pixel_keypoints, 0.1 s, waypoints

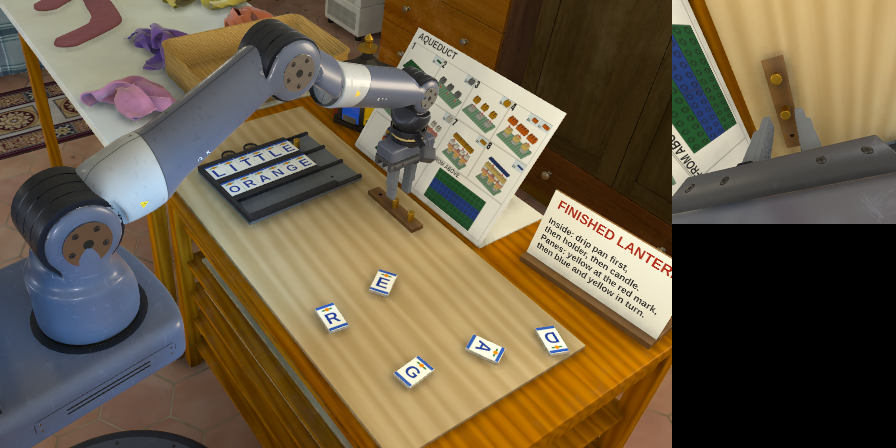R 127 -71 1375, -7 78 63, -79 34 -51, 30. Base. Camera 878, 6 -77 -64

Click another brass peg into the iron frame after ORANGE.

R567375503569444503551456503 B500500500
